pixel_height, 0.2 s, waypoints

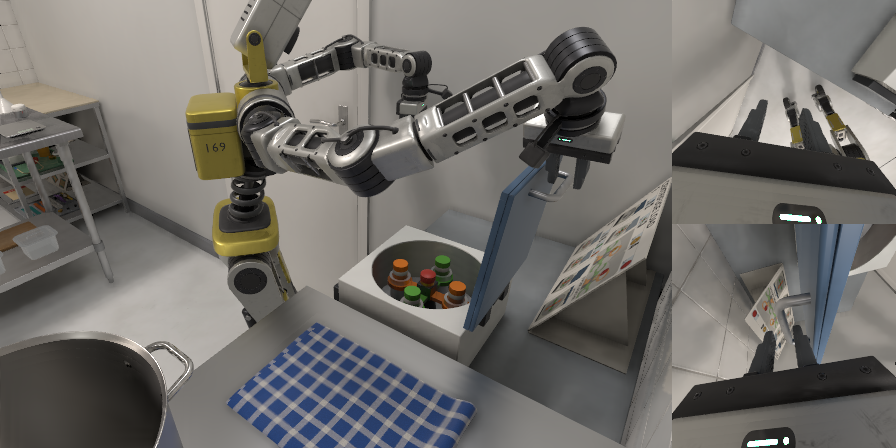R 341 284 607, 31 87 39, -78 0 62, 25. L 200 429 1171, 0 100 0, -41 0 -91, 46. Base. Camera 714, -1 51 86, 100 3 0

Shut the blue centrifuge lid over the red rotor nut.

R564185410500500500499 L411141285 B500500500
